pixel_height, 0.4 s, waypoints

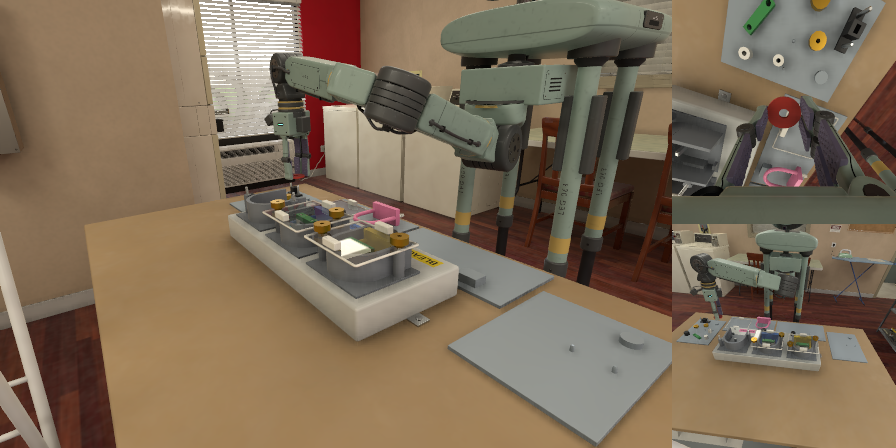R -112 203 974, 0 100 0, 58 0 82, 40. Base. Camera 309, -1 34 94, 100 3 0

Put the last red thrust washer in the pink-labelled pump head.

R280162146499506500494
